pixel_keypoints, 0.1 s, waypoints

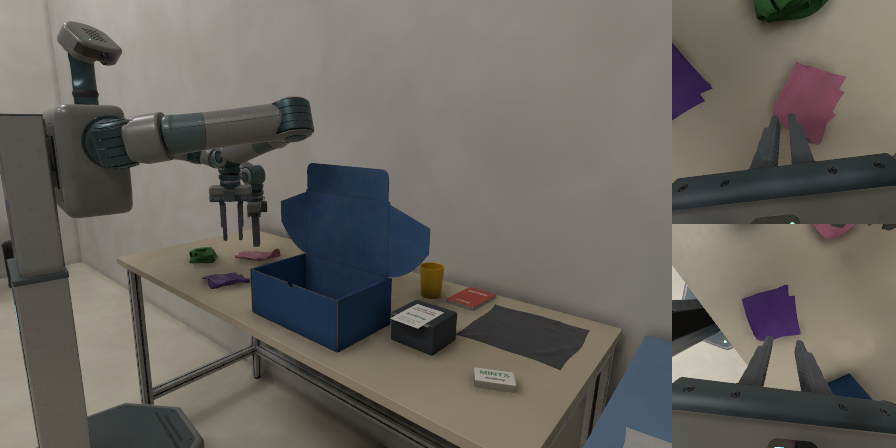R -335 40 1449, 0 97 23, 99 -3 14, 37. L -302 70 1697, 0 95 30, -10 -30 95, 15. Base. Camera 528, 0 -97 -23

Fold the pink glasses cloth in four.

R395463500388517500406516500 L416473531418515524417518530
